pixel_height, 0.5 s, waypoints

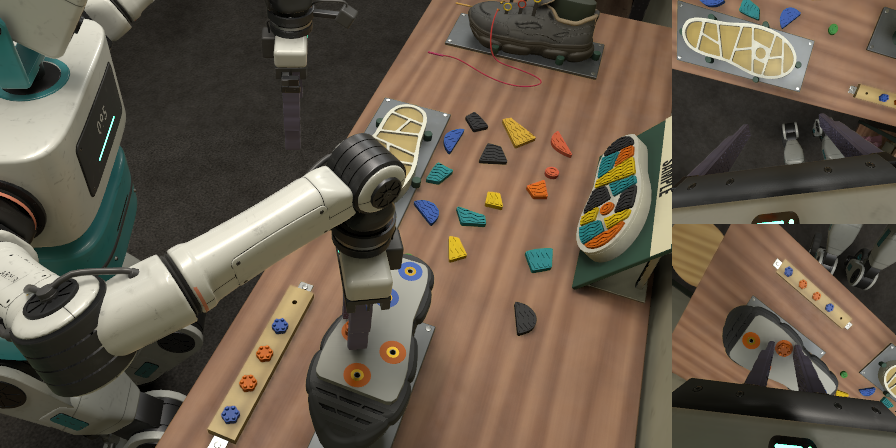R 38 704 477, 0 100 0, -13 0 99, 35. L -56 712 904, 0 100 0, 1 0 -100, 128. Base. Camera 897, 2 74 68, 100 -2 0

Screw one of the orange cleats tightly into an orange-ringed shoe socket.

R354324193501366501500 L293115185 B500500500
